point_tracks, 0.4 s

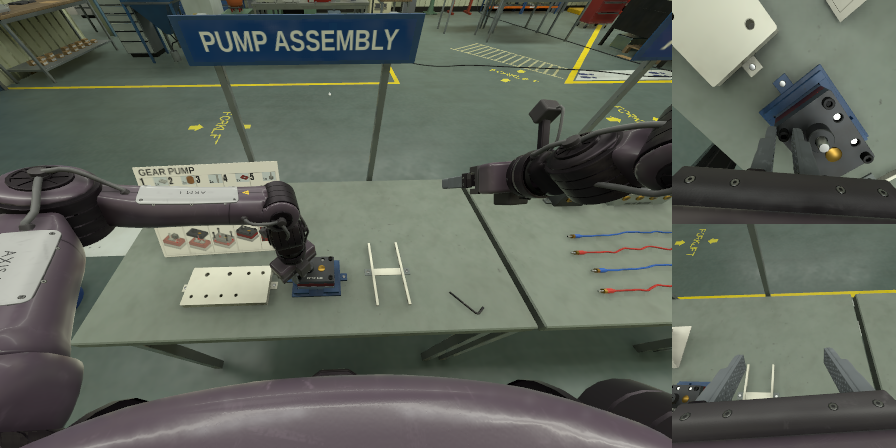R 280 -88 464, -8 -11 99, 99 -9 7, 92. L -106 149 637, 0 63 78, 67 -58 47, 18. Base. Camera 676, 0 -62 -78
0: (523.1, 174.7, 0.345)
1: (444.3, 182.8, 0.460)
2: (495.5, 178.7, 0.468)
10: (291.5, 253.3, 0.543)
11: (302.8, 270.7, 0.646)
12: (292.9, 279.9, 0.628)
base: (0.000, 0.000, 0.000)

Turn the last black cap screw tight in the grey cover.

0: (523.1, 174.4, 0.345)
1: (444.3, 182.5, 0.460)
2: (495.6, 178.4, 0.468)
10: (291.2, 253.5, 0.543)
11: (297.4, 269.4, 0.648)
12: (298.1, 281.6, 0.625)
